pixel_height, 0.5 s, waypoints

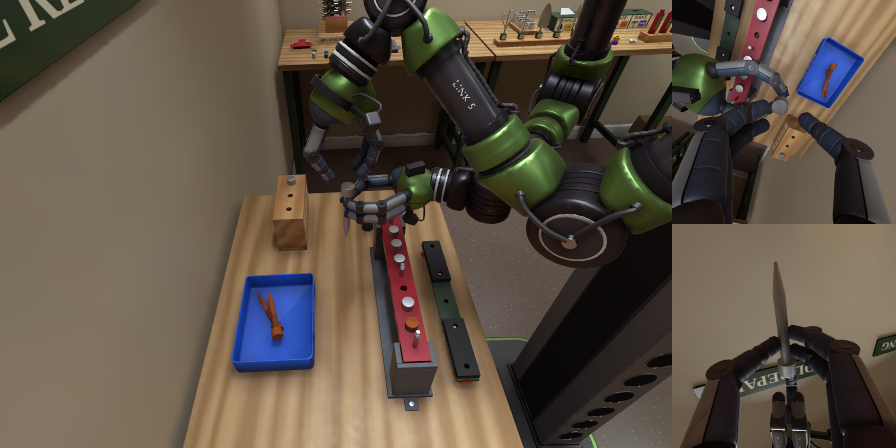R 11 410 475, -95 4 -31, 31 0 -95, 5, tips 0 -11 143, 12 11 146, -12 11 146. L 1 337 472, 0 100 0, -93 0 -37, 31, tips 0 25 146, 12 -24 147, -12 -23 146. Base. Camera 684, -2 69 72, 100 3 0

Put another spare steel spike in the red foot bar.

R350203274500500500495t500524487i500475486m500475486 L343169346t500500500i500499500m500500500 B500500500
